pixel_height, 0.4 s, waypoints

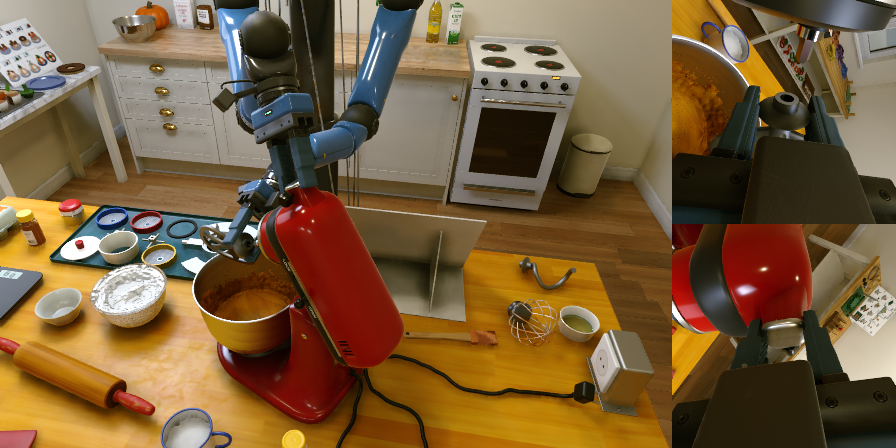R -55 370 600, 23 79 -57, 68 -55 -49, 36. L -167 542 654, -39 38 -84, -62 -78 -6, 44. Base. Camera 837, 0 60 80, 100 -1 0

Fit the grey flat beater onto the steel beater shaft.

R298182467500499500464 L240249297489497501490 B500500500
